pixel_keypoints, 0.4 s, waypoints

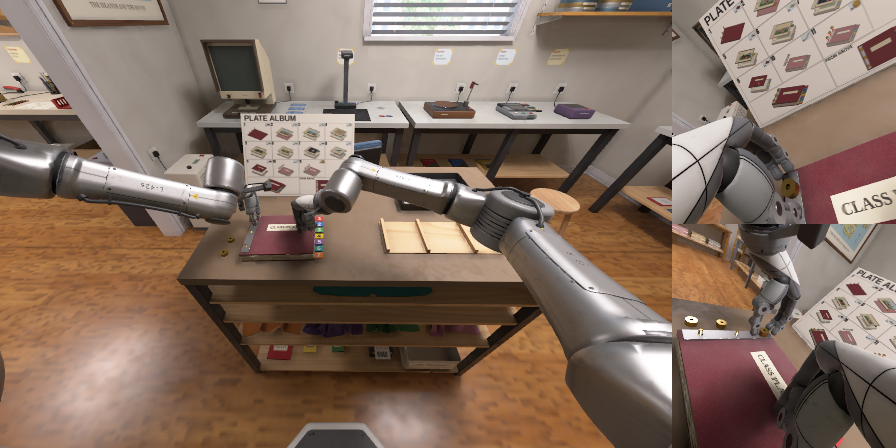R -107 18 685, -19 73 66, -63 -60 49, 0, tips 22 48 87, 18 55 135, 7 47 80, -11 44 72. L -261 -25 718, 1 74 67, 27 64 -72, 34, tips 15 -26 134, 26 -76 136, 7 -76 136, -11 -44 71. Base. Head 0 42. Camera 516, 0 -74 -67

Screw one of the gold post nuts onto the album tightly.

R468463510466512508463506508t500500501i498508501m500500500r500500500 L409440504423489524413485484t501494500i500509500m500509500r500500499 B499501500 E501500
